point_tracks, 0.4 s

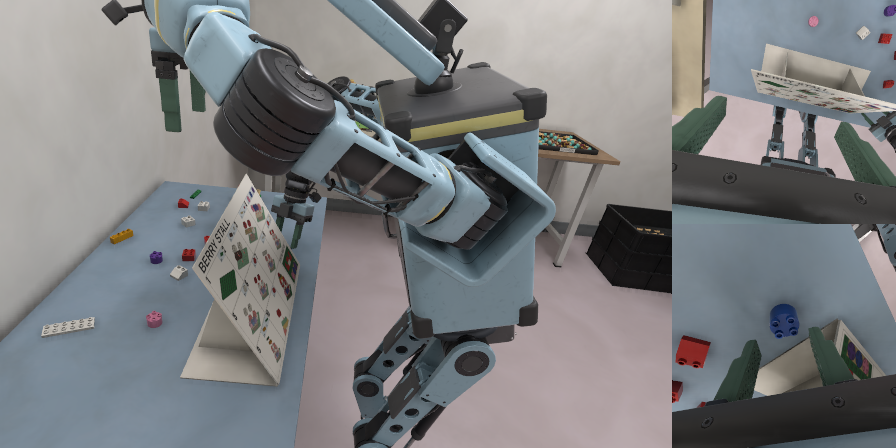R -144 48 1217, -23 95 23, 86 31 -41, 50. L -229 -171 652, -9 88 47, 1 -47 88, 110. Base. Camera 681, 9 -88 -47
0: (293.5, 199.8, 1.190)
1: (275.0, 235.9, 1.231)
2: (294.6, 243.8, 1.203)
10: (179.7, 26.3, 0.596)
11: (198.4, 102.3, 0.710)
12: (170.9, 123.0, 0.595)
base: (0.000, 0.000, 0.000)

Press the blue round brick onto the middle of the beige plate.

0: (295.5, 203.1, 1.198)
1: (277.1, 238.8, 1.240)
2: (296.6, 246.8, 1.212)
10: (179.7, 26.2, 0.596)
11: (198.5, 102.2, 0.710)
12: (171.0, 122.9, 0.595)
